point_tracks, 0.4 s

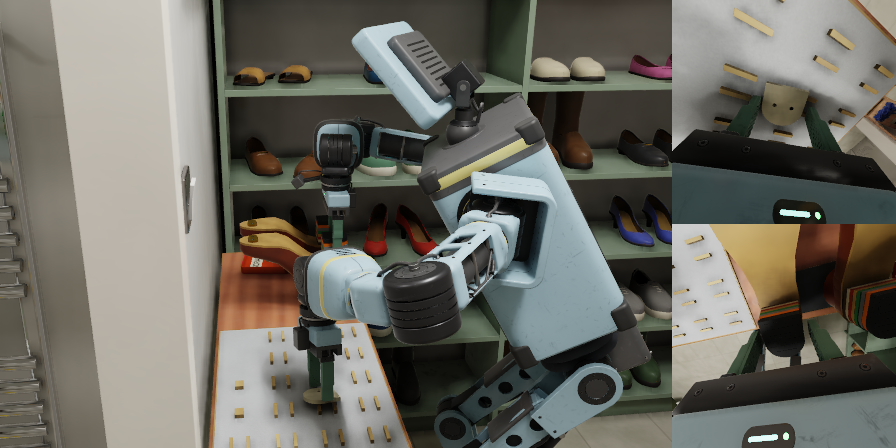R -2 34 1564, -1 94 33, -13 -33 93, 64. L -27 295 1243, 2 99 14, 33 12 -93, 63. Base. Camera 723, 0 -94 -33
0: (334.8, 187.3, 1.524)
1: (336.7, 244.4, 1.525)
2: (331.9, 231.4, 1.603)
10: (318.0, 321.4, 1.227)
11: (327.3, 393.7, 1.204)
12: (312.9, 378.1, 1.282)
base: (0.000, 0.000, 0.000)

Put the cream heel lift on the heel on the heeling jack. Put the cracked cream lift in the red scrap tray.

0: (334.4, 199.5, 1.534)
1: (336.3, 256.3, 1.534)
2: (331.6, 242.8, 1.613)
10: (318.3, 324.6, 1.228)
11: (327.5, 396.9, 1.205)
12: (313.1, 381.1, 1.283)
